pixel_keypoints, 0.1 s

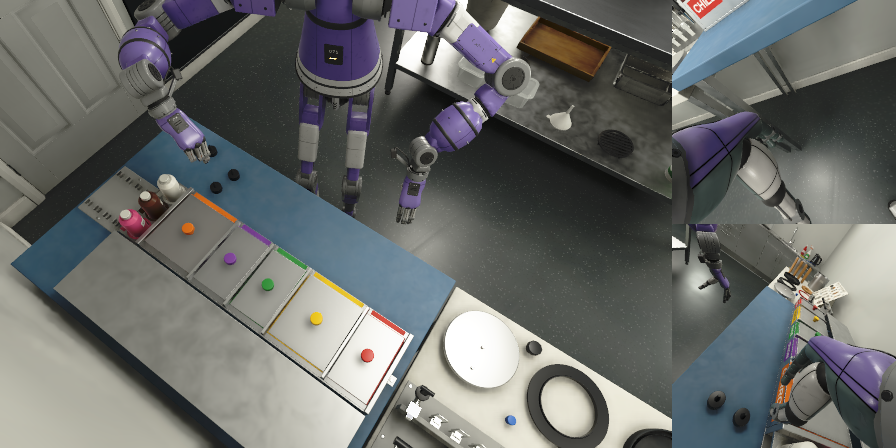R -360 -184 1049, -4 46 89, 74 61 -28, 16, tips 15 25 125, 15 70 126, 6 44 74, -10 40 66. L 221 -69 1323, 1 22 98, 17 -96 21, 96, tips 15 12 123, 21 -106 124, 4 -106 125, -13 -107 122. Base. Camera 1894, 3 -45 -89

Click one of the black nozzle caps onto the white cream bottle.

R368339528376380524384388527t500504499i500495499m500500500r500500500 L571452500 B500500500
